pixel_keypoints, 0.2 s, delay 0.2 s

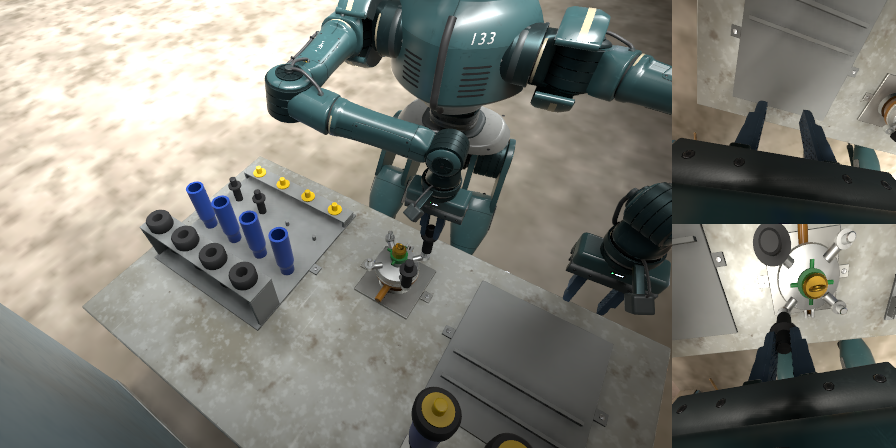R 195 14 807, 6 63 78, -87 -34 34, 16. L 405 122 634, 4 64 76, -86 -37 36, 40. Base. Camera 1537, -5 -64 -77

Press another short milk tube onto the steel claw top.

R600459521598521521586514517 L786547500 B500500500
